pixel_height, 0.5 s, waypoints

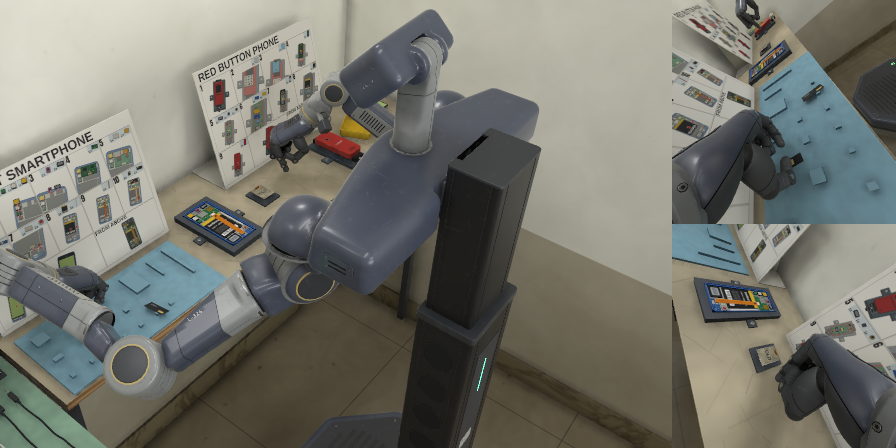R -85 1001 1403, 0 100 0, -100 0 -4, 0, tips 21 44 80, 17 48 125, 6 44 74, -10 40 66, -22 39 60. L -449 1048 956, 2 100 3, -51 3 -86, 6, tips 17 -31 107, 18 -62 108, 6 -43 74, -10 -40 66, -22 -39 60. Base. Camera 1078, 2 64 77, 100 -4 0

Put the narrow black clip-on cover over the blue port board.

R286166076t500500500i500501501m500500500r500500500l500500500 L086317022499500500501t500500499i500500500m500500500r501500500l501500500 B500500500
